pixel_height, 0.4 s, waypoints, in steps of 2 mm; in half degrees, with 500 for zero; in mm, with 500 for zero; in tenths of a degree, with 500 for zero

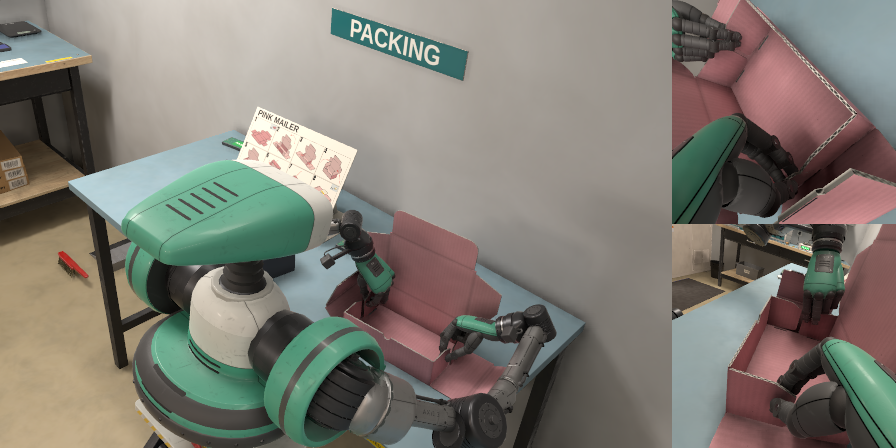R 315 1005 1043, -45 88 -12, -68 -26 69, 0, tips 17 43 123, 21 54 125, 8 54 126, -10 43 56, -22 42 51. L 144 1005 1224, -5 94 33, -76 -25 60, 0, tips 14 -38 124, 22 -52 124, 4 -51 125, -10 -43 56, -22 -42 51. Base. Camera 1911, 3 54 84, 100 -6 0

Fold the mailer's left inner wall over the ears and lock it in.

R446356450500500500500t500528486i499481492m497481488r500500500l500500501 L368299453500500501500t500501500i500500500m500500500r500501500l500500500 B500500500
